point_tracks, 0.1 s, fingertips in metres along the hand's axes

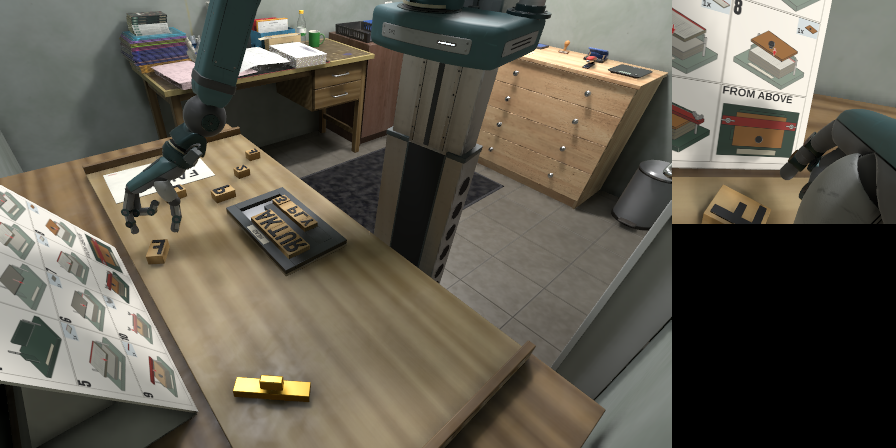R -354 5 728, 0 95 31, -99 3 -11, 39, tips 15 10 124, 15 84 125, 6 43 74. Camera 534, 4 -79 -62
0: (143.9, 164.1, 0.691)
1: (169.2, 225.1, 0.731)
2: (137.6, 226.2, 0.725)
3 thumb: (0.015, 0.010, 0.124)
4 index: (0.015, 0.084, 0.125)
5 middle: (0.006, 0.043, 0.074)

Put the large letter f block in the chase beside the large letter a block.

0: (144.8, 176.2, 0.691)
1: (168.8, 236.5, 0.731)
2: (140.9, 237.9, 0.724)
3 thumb: (0.015, 0.015, 0.124)
4 index: (0.015, 0.079, 0.125)
